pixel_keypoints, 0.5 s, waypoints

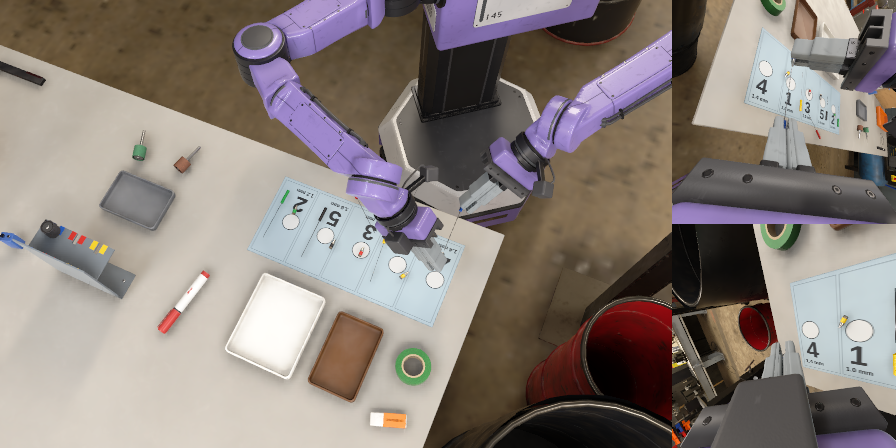R 171 64 1111, 54 63 56, -68 -6 73, 6. L 236 -39 1143, -63 59 51, -78 -51 -37, 5. Camera 1152, -7 -37 -92

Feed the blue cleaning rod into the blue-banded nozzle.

R564488500602555502593553498 L682407497626467498634475497
